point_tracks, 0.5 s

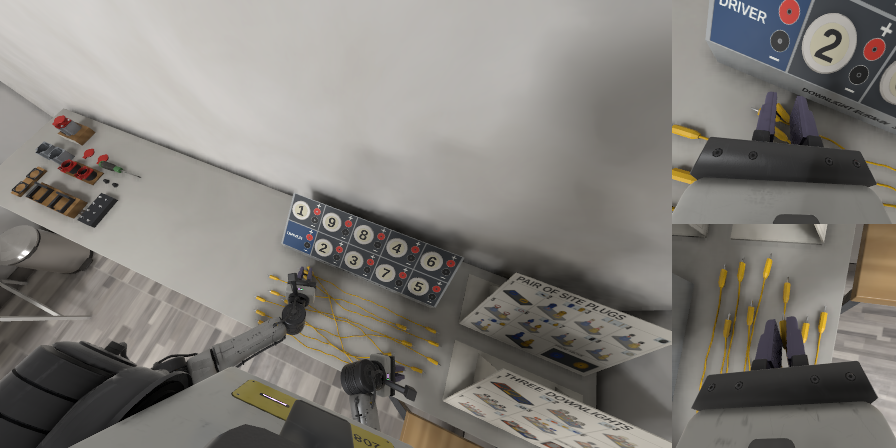R 185 448 704, 73 31 61, -9 93 -36, 11. L -108 176 837, 12 -65 75, 99 13 -5, 20. Base. Head 20 69. Camera 913, 0 -36 -93
0: (371.2, 374.4, 0.631)
1: (396.1, 364.9, 0.710)
2: (396.2, 376.6, 0.699)
10: (296.9, 302.0, 0.747)
11: (310.5, 272.7, 0.836)
12: (299.6, 271.1, 0.838)
base: (0.000, 0.000, 0.000)
head: (0.350, 1.202)

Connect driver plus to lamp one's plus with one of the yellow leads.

0: (371.1, 374.3, 0.631)
1: (396.1, 366.8, 0.708)
2: (396.1, 374.6, 0.701)
10: (294.7, 299.5, 0.769)
11: (310.6, 272.2, 0.857)
12: (300.1, 269.7, 0.860)
base: (0.000, 0.000, 0.001)
head: (0.353, 1.202)
